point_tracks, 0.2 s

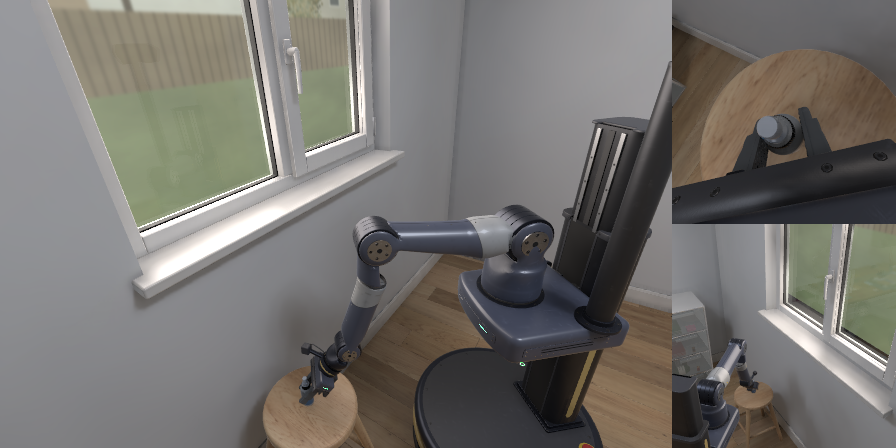R -97 507 995, -58 76 30, -11 -44 89, 35. Camera 1395, -8 -89 -45
0: (325.7, 366.8, 0.958)
1: (303.1, 400.1, 0.970)
2: (302.6, 383.8, 1.019)

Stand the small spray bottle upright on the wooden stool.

0: (325.8, 368.0, 0.961)
1: (303.2, 400.5, 0.975)
2: (302.8, 385.4, 1.020)
